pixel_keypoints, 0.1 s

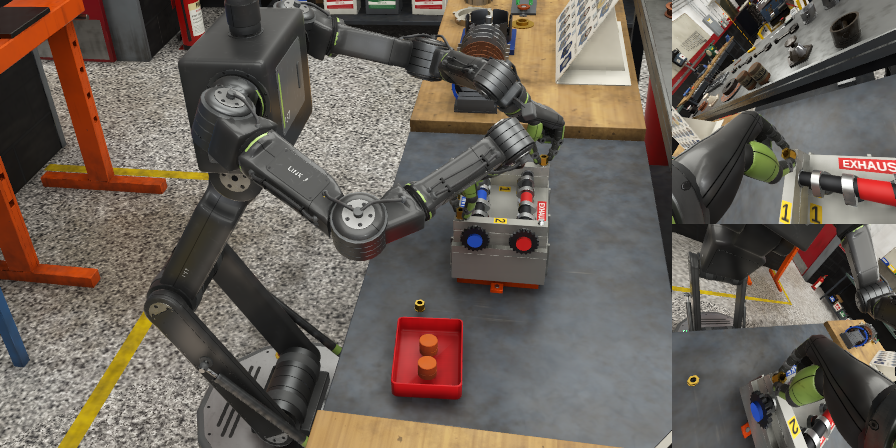R 239 -27 1510, 7 81 59, -48 -49 73, 4, tips 15 33 124, 16 61 125, 6 45 63, -10 43 56, -22 42 51. L 432 -140 1648, 12 81 58, -95 27 -18, 4, tips 15 -33 124, 16 -60 125, 6 -44 63, -10 -43 56, -22 -42 51. Base. Camera 1026, -7 -82 -57

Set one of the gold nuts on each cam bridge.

R624399501624484501623476500t501504499i500496499m500500502r500499502l500499502 L706322503701400504709399499t500493498i501508498m500500500r500500500l500500501 B500500500
